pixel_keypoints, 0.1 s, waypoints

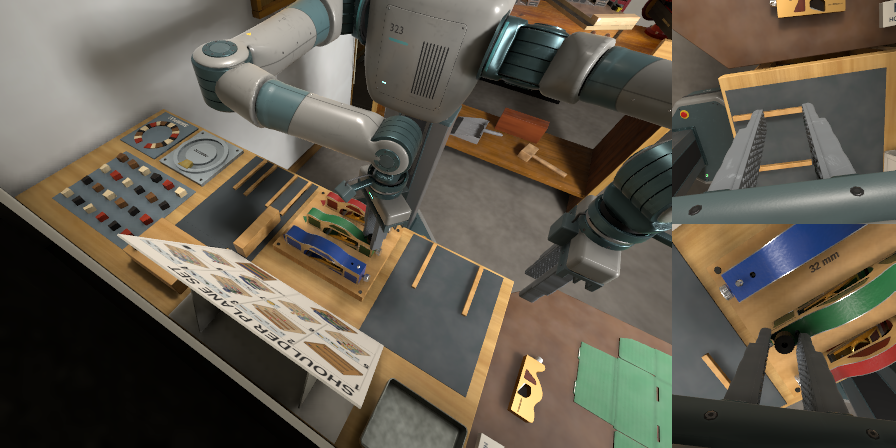R 82 30 673, -3 58 81, -33 -77 54, 29. L 347 104 530, -4 58 81, -53 68 -51, 40. Base. Camera 649, 3 -58 -81

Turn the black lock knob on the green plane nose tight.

R543468498545522516524516483 L741535500691607501697567500 B500500500
